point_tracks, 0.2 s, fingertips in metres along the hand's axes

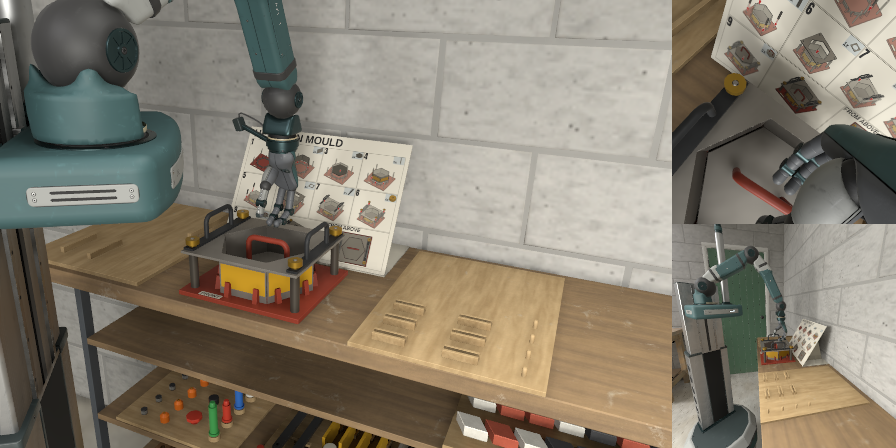R -140 -17 1180, -34 92 -20, 41 33 85, 34, tips 15 23 124, 22 71 126, 4 72 125. Base. Camera 553, 3 -94 -35
0: (287.3, 161.5, 1.204)
1: (259.4, 209.9, 1.157)
2: (272.9, 219.1, 1.203)
3 thumb: (0.015, 0.023, 0.124)
4 index: (0.022, 0.071, 0.126)
5 middle: (0.004, 0.072, 0.125)
base: (0.000, 0.000, 0.000)

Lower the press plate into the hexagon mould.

0: (287.4, 147.1, 1.194)
1: (259.2, 195.3, 1.147)
2: (272.9, 205.1, 1.193)
4 index: (0.022, 0.072, 0.125)
5 middle: (0.003, 0.071, 0.125)
